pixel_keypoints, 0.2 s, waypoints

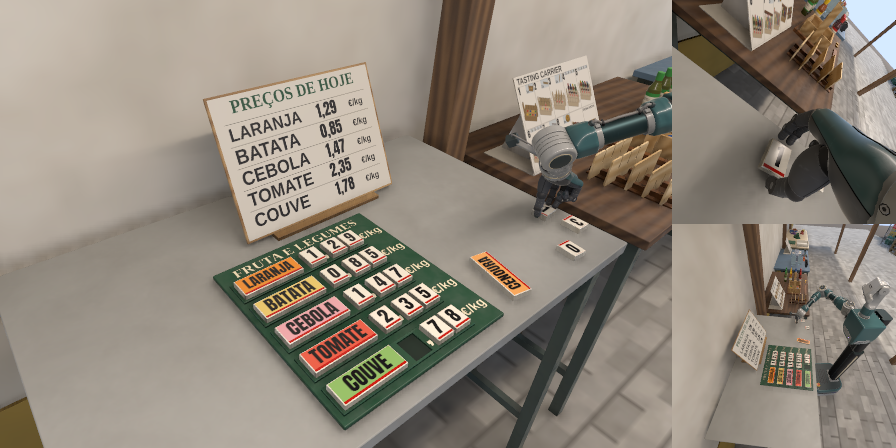R 504 -41 1181, -4 81 58, 75 -36 56, 53, tips 15 13 124, 24 81 125, 7 81 125, -10 40 66, -21 40 59. Base. Camera 1536, 3 -82 -58

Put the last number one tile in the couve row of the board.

R721411504699483506713469501t500505500i500495500m500495500r500500499l499500500
